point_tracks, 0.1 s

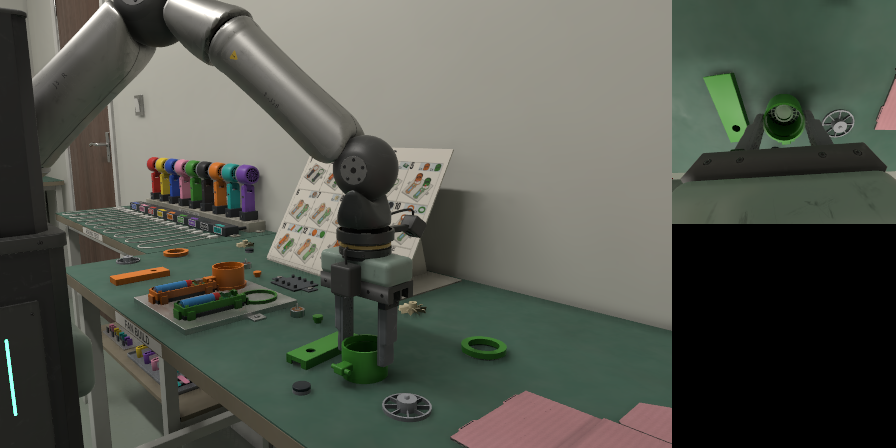R 36 154 660, 1 98 17, 71 12 -69, 55. Base. Camera 304, -1 -98 -18
0: (364.3, 252.7, 0.639)
1: (342.3, 338.3, 0.686)
2: (387.5, 355.1, 0.634)
base: (0.000, 0.000, 0.000)

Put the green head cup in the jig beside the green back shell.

0: (360.2, 235.7, 0.643)
1: (341.5, 323.0, 0.686)
2: (380.3, 336.3, 0.641)
